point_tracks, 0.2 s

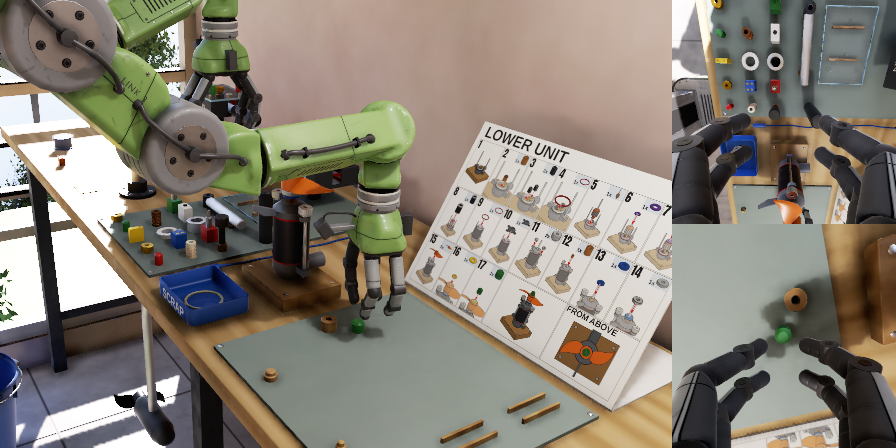R 52 113 1071, -4 92 38, -31 -37 87, 30, tips 19 -23 146, 18 23 146, -18 23 146, -18 -23 146. L -199 -173 1277, -3 92 38, 84 -18 52, 65, tips 19 41 146, 18 -41 147, -18 -41 147, -18 41 147. Base. Camera 555, 4 -92 -38
0: (375.5, 224.6, 1.025)
1: (376.7, 308.2, 1.049)
2: (364.6, 292.4, 1.092)
3: (0.019, -0.023, 0.146)
4: (0.018, 0.023, 0.146)
5: (-0.018, 0.023, 0.146)
6: (-0.018, -0.023, 0.146)
10: (219.6, 54.3, 1.231)
11: (243.5, 121.0, 1.299)
12: (198.7, 126.6, 1.255)
13: (0.019, 0.041, 0.146)
14: (0.018, -0.041, 0.147)
15: (-0.018, -0.041, 0.147)
16: (-0.018, 0.041, 0.147)
base: (0.000, 0.000, 0.000)

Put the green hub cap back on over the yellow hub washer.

0: (374.2, 230.5, 1.028)
1: (375.6, 313.7, 1.052)
2: (363.5, 297.7, 1.096)
3: (0.019, -0.022, 0.146)
5: (-0.018, 0.022, 0.146)
10: (219.7, 54.3, 1.231)
11: (243.5, 121.1, 1.299)
12: (198.7, 126.6, 1.255)
15: (-0.018, -0.042, 0.147)
